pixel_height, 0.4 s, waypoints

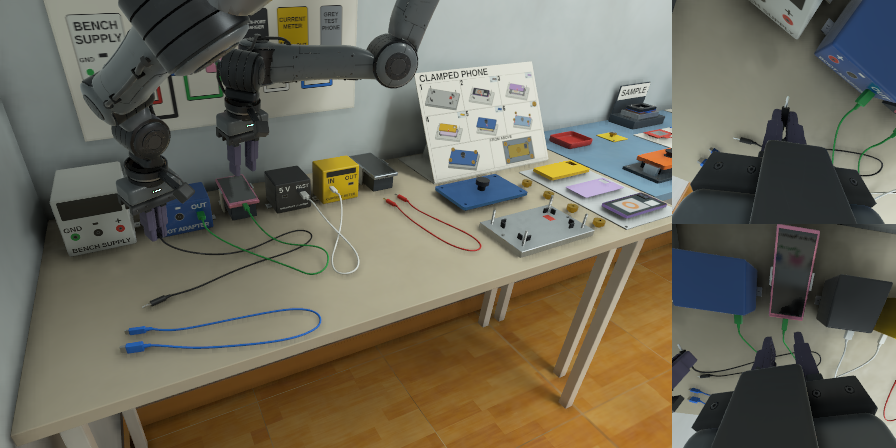R -196 395 886, -12 99 13, 73 0 68, 29. L -339 457 721, -13 98 13, 66 -1 75, 10. Base. Camera 543, 1 52 85, 100 -1 0

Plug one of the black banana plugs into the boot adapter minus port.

R242165147 L158223079501548503490 B500500500
